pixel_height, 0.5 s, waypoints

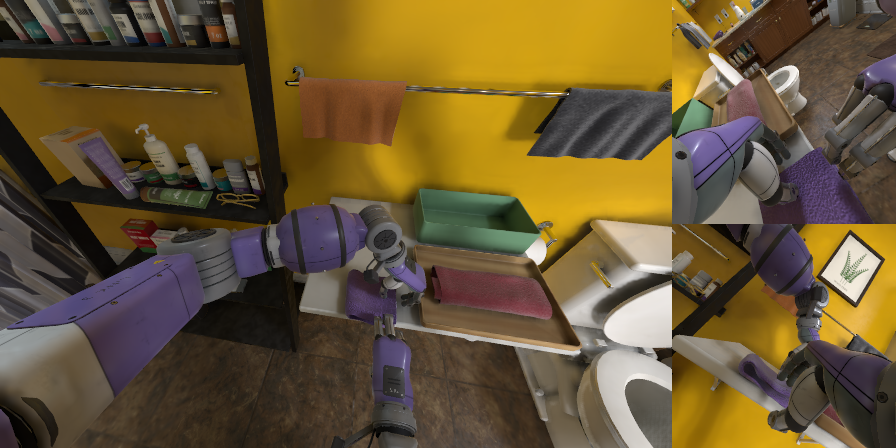R 94 508 172, 11 72 69, 11 -69 71, 45, tips 15 17 124, 24 77 125, 6 77 125, -10 40 66. L 142 502 260, -17 98 3, -97 -17 16, 35, tips 15 -21 124, 23 -72 125, 6 -72 125, -10 -40 66. Base. Head 9 45. Camera 533, 0 70 71, 100 0 0

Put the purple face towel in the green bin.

R379335025500500500499t500500500i500500500m500500499r500500500 L397296031500500500499t500500500i500500500m500500500r500500500 E501500
